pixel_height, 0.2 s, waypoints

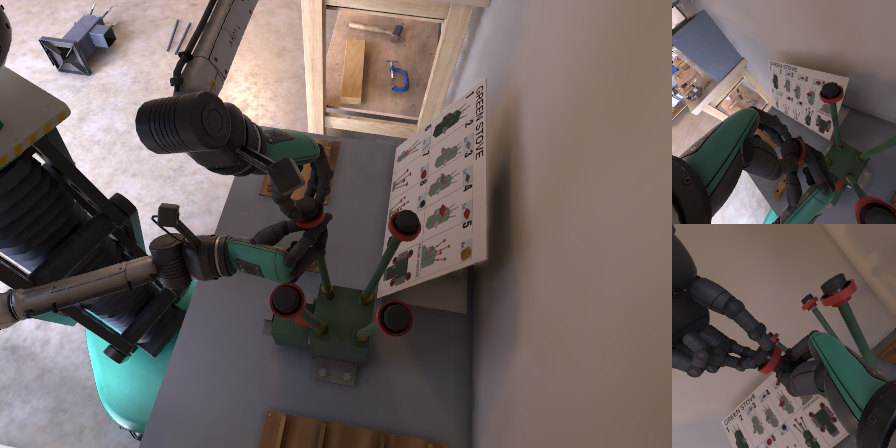R -12 540 308, 76 2 65, 64 -17 -75, 0, tips 17 46 121, 25 53 126, 5 41 118, -10 43 56, -22 42 51. L -33 483 305, 11 98 -16, -61 -6 -79, 24, tips 15 -28 125, 24 -68 126, 6 -65 126, -10 -40 66, -21 -39 59. Base. Camera 883, 2 87 49, 100 -2 0

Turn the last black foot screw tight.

R316226343500501499501t504533479i491475488m500495496r500501499l500500500 L303202401506548492483t502477491i499514496m499509495r500500498l501500498 B500500500
